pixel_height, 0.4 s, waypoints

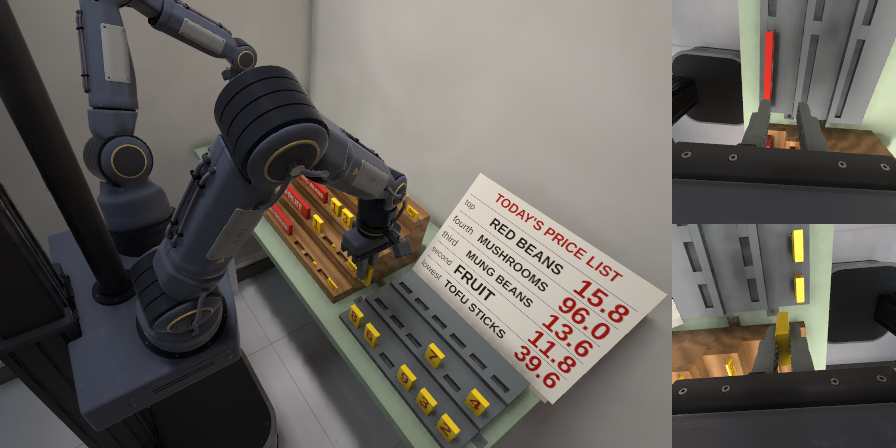R 109 613 534, 0 100 0, -82 0 -57, 11. L -215 581 1010, 0 100 0, 82 0 57, 27. Base. Camera 737, 5 67 74, 100 -8 0

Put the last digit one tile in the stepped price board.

R331226106501500500489 L246133156500500500500 B500500500
